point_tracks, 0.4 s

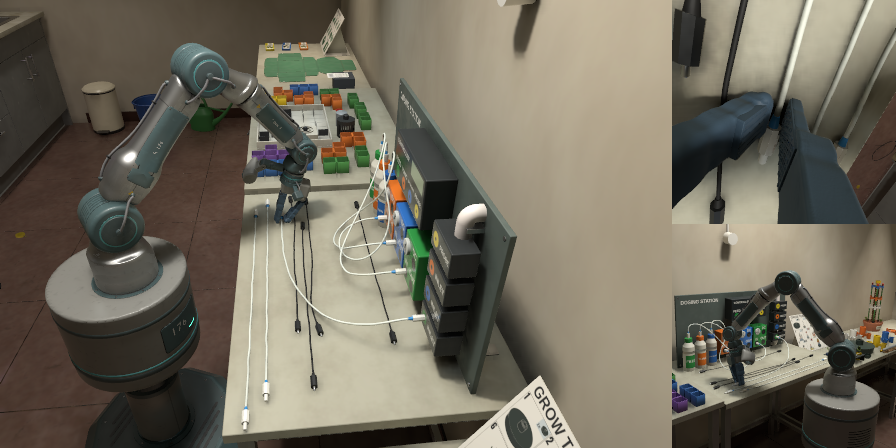R -176 -18 1521, -31 81 51, -95 -20 -25, 11. Base. Camera 849, 1 -83 -56
0: (288.6, 184.8, 1.461)
1: (283.7, 218.3, 1.525)
2: (273.9, 216.2, 1.517)
base: (0.000, 0.000, 0.000)

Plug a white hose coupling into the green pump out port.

0: (287.7, 176.1, 1.444)
1: (280.9, 209.9, 1.507)
2: (274.5, 208.5, 1.502)
